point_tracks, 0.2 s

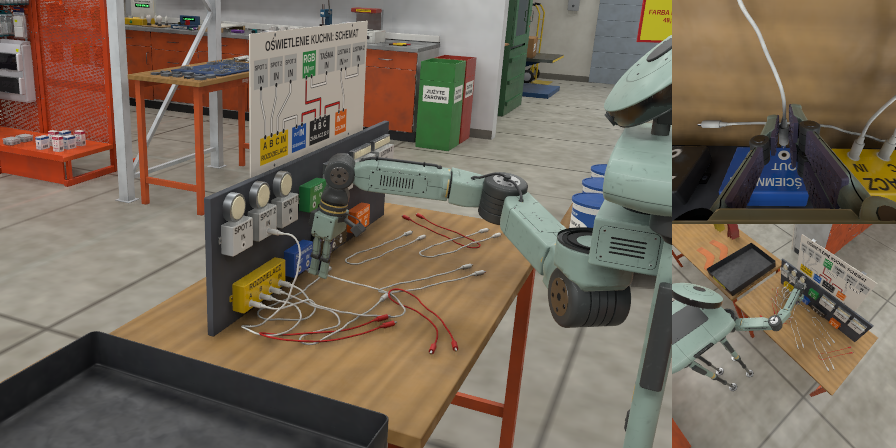R -35 104 1761, -19 91 38, -41 28 -87, 11. Base. Camera 729, 3 -95 -32
0: (329.4, 220.9, 1.716)
1: (322.9, 264.7, 1.775)
2: (317.3, 269.0, 1.748)
base: (0.000, 0.000, 0.000)

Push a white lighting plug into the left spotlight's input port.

0: (337.6, 214.9, 1.725)
1: (331.0, 258.9, 1.782)
2: (326.4, 261.4, 1.766)
